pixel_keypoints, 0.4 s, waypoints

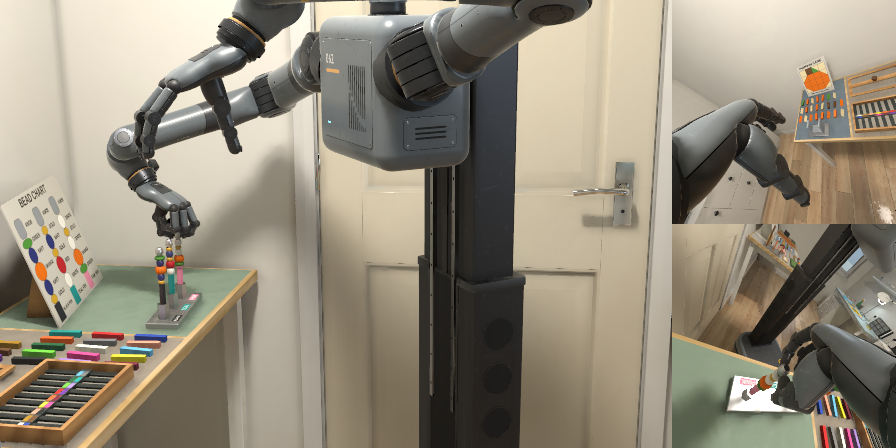R -351 33 1986, 8 97 22, 88 3 -47, 5, tips 17 31 108, 25 61 109, 6 44 75, -13 40 66. L -189 -102 1164, -4 97 22, 93 -5 37, 96, tips 17 13 122, 29 -106 123, 6 -107 125, -18 -107 121. Base. Camera 639, -2 -97 -23

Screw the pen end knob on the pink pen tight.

R335442500338521499345521501t501504498i500493497m500500497r500500498 L354241500 B500500500
